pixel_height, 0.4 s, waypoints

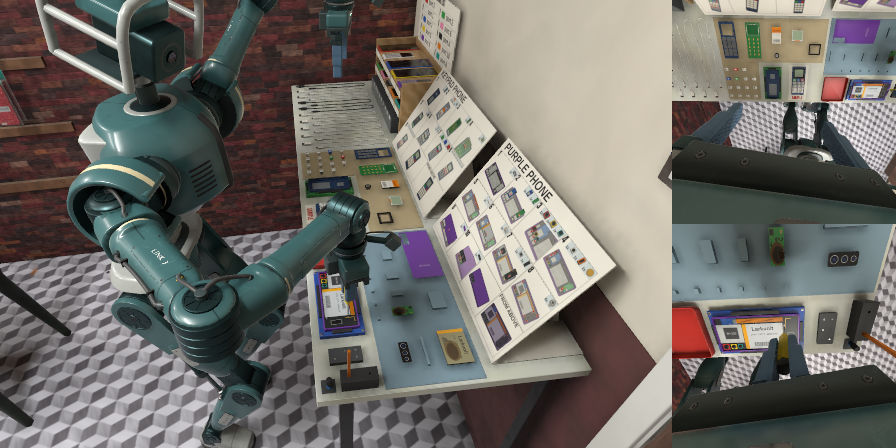R 12 678 579, 0 100 0, 29 0 -96, 13. L 3 375 1029, 0 100 0, -11 0 -99, 110. Base. Camera 776, -1 65 76, 100 2 0

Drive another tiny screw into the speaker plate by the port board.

R347292093500464500487 L339061400 B500500500
